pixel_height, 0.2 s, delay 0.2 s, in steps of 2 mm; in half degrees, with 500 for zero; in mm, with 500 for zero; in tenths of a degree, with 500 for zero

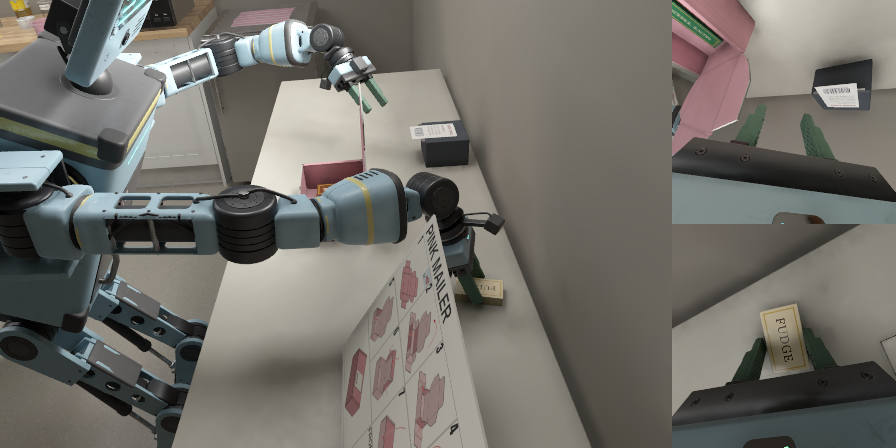R 197 675 739, 39 91 -10, -26 1 -97, 53. L 48 523 1256, 51 65 -56, 71 6 71, 49. Base. Camera 1537, -5 57 82, 100 9 0

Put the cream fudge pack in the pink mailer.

R476284431500500500494 L374103507500500500500 B500500500
